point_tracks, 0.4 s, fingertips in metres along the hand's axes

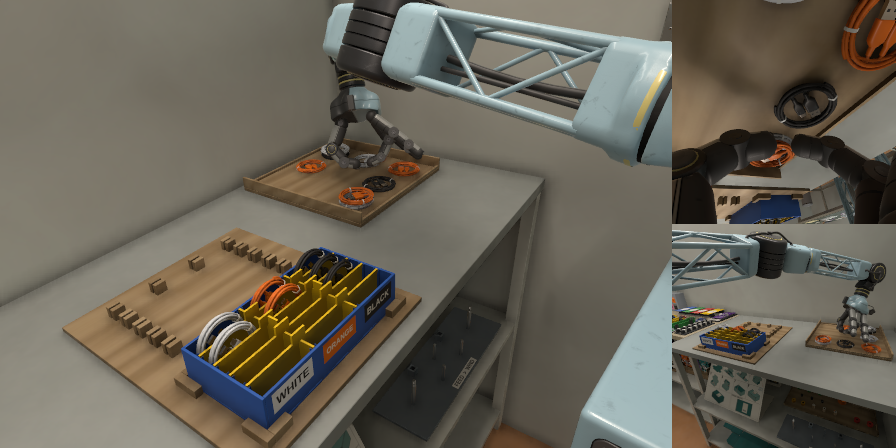R 64 -130 1091, 15 99 6, 97 -14 -21, 13, tips 0 -19 158, 30 122 159, 0 17 160, -30 125 157. Base. Camera 1339, -5 -87 -49
0: (355.3, 112.8, 1.084)
1: (356.0, 166.8, 1.094)
2: (370.2, 164.5, 1.087)
3 thumb: (0.000, -0.019, 0.158)
4 index: (0.030, 0.122, 0.159)
5 middle: (0.000, 0.017, 0.160)
6 ring: (-0.030, 0.125, 0.157)
base: (0.000, 0.000, 0.000)

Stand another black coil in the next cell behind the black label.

0: (355.8, 118.1, 1.089)
1: (356.4, 171.8, 1.099)
2: (370.5, 169.6, 1.092)
4 index: (0.030, 0.126, 0.155)
